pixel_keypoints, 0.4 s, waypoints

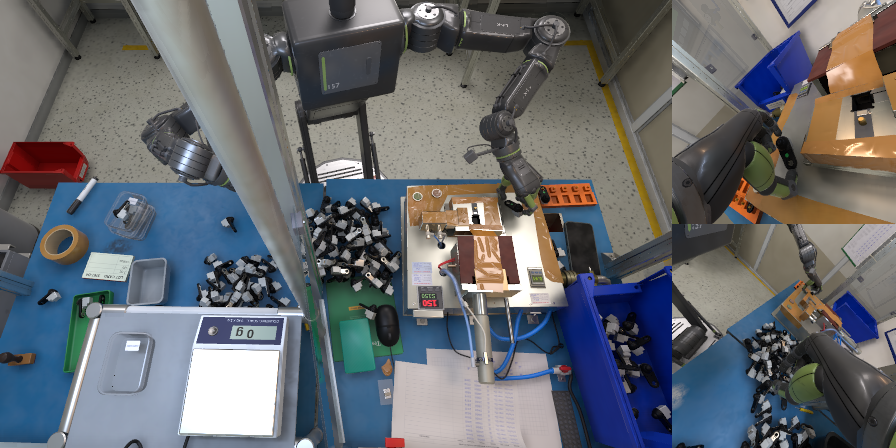R -165 -72 894, 3 40 92, 99 -14 3, 6, tips 15 32 125, 15 62 126, 7 43 74, -10 40 66, -21 39 59. L 475 -48 1007, 20 64 74, -49 -59 64, 37, tips 14 -10 115, 15 -82 114, 6 -43 74, -10 -40 66, -22 -39 60. Base. Camera 1014, -3 -41 -91

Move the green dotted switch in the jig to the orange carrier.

R419412500424454500437452500t500500500i499500500m500500500l500500500 L683422503668465499683480505t501494492i501505494m500500500r500500500l500500500 B500500500
